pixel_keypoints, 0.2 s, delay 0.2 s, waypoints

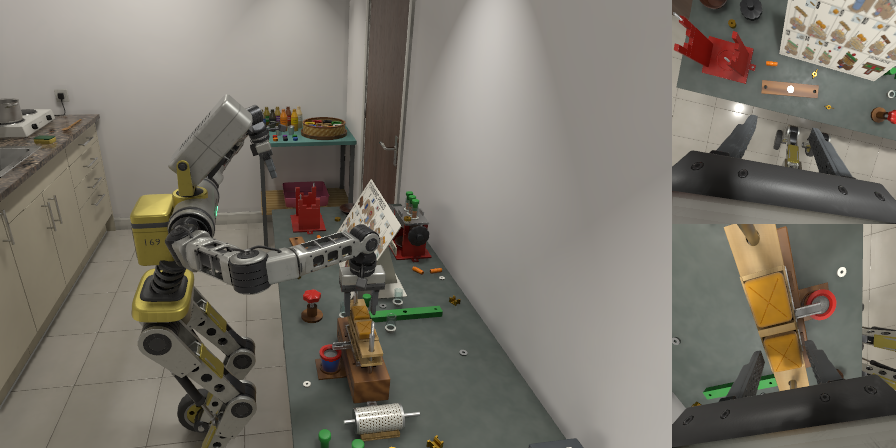R 64 225 1268, -2 90 43, -99 5 -14, 57. L -227 -191 1736, 27 85 46, 18 42 -89, 72. Base. Camera 911, 2 -90 -43

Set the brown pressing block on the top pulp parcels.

R517546494531602495503610487 L432388504445439510437426506 B500500500
